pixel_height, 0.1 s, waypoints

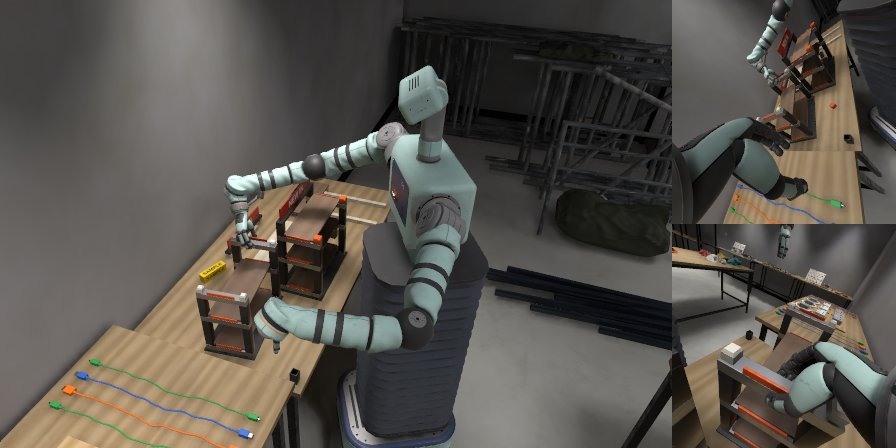R -275 1077 1370, 43 90 -11, -23 -1 -97, 20, tips 13 23 104, 17 56 105, 4 57 105. L -143 940 812, -1 100 0, 40 0 -91, 43, tips 12 -11 105, 18 -68 106, 3 -67 105. Base. Camera 1336, 1 59 81, 100 -1 0

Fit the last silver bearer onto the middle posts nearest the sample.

R253242258500499500508t500495500i500505500m500504500 L271340395500500500501t500501500i501500500m500499500 B500500500
